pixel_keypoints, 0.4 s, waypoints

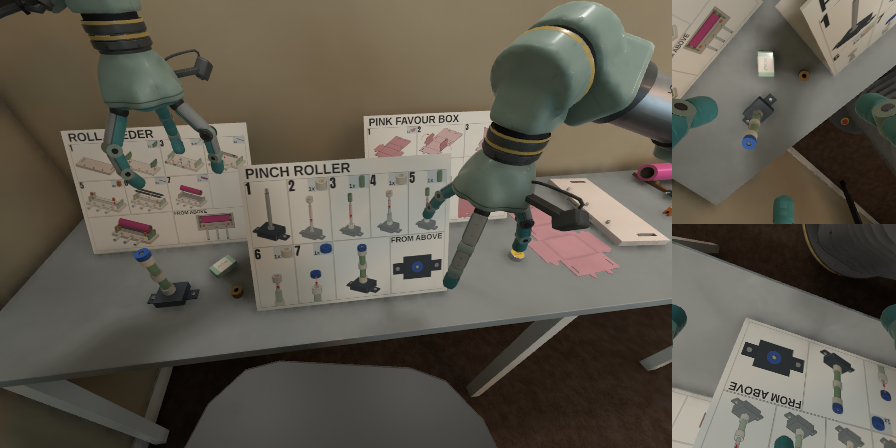R 200 28 404, 0 74 67, -100 -3 4, 142, tips 0 -82 147, 71 41 147, -71 41 147. L -249 -97 411, 0 74 67, 99 8 -9, 107, tips 0 64 147, 52 -30 147, -52 -30 147. Base. Head 3 42. Camera 514, 0 -74 -67

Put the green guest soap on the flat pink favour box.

R660426499681529499575523499i500500500 L332373728384466692336459686t500488500i486509500m514509500 B500500500
